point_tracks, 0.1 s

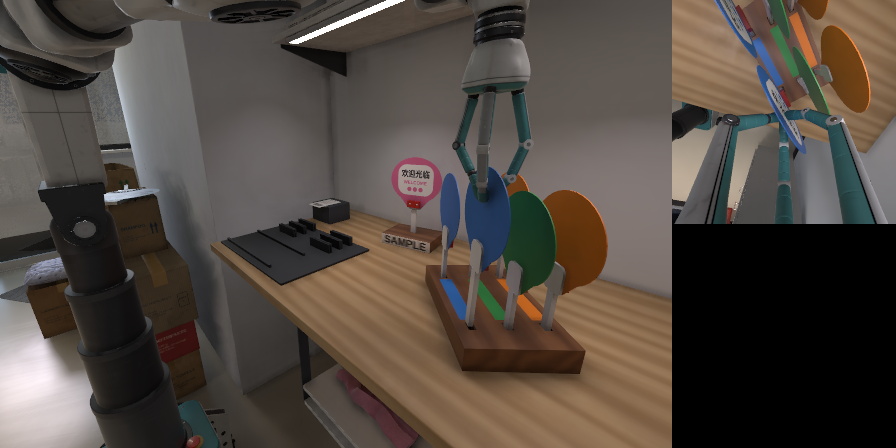R 224 -45 468, 5 96 28, 46 23 -86, 0, tips 0 -4 198, 6 4 199, -4 2 199. Base. Camera 1209, -4 -95 -31
0: (490.8, 108.9, 0.433)
1: (477.8, 192.4, 0.476)
2: (489.4, 194.4, 0.459)
3: (0.000, -0.004, 0.198)
4: (0.006, 0.004, 0.199)
5: (-0.004, 0.002, 0.199)
base: (0.000, 0.000, 0.000)

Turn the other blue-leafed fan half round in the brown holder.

0: (489.2, 119.6, 0.438)
1: (470.3, 200.2, 0.491)
2: (495.7, 205.0, 0.453)
3: (0.000, 0.013, 0.191)
4: (-0.018, -0.010, 0.187)
5: (0.018, -0.011, 0.187)
